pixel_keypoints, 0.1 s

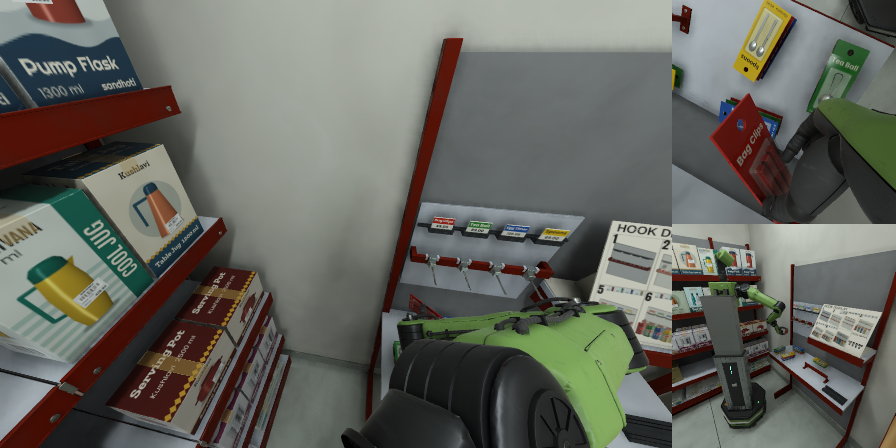R 274 288 710, 40 -36 84, 4 93 37, 26, tips 15 18 125, 15 73 125, 6 44 68, -10 41 60. Base. Head -44 38. Camera 925, 0 -79 -62

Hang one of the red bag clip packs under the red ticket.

R587681483586626495587638485t500505500i501494499m500500500r500500500 B500500500 E500500
